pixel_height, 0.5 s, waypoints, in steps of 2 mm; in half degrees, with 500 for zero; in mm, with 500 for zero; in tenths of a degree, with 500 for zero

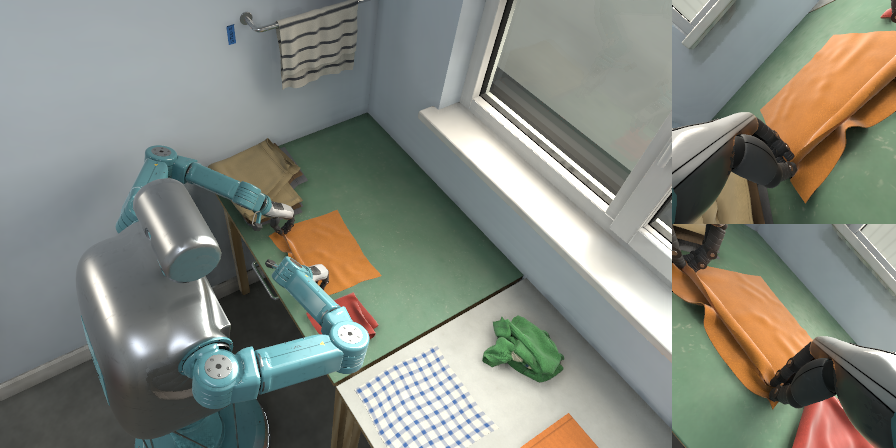R -20 1399 868, -2 100 -2, 77 3 64, 0, tips 15 37 126, 23 50 126, 4 51 126. L -128 1399 1088, -3 100 -2, -90 -4 -43, 0, tips 15 -40 123, 21 -54 125, 4 -53 124. Base. Camera 2218, 3 78 62, 100 -3 0

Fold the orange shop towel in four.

R314289408502500498500t502518494i497489495m500494497 L282230407502500497500t501495498i500504499m500500500 B500500500
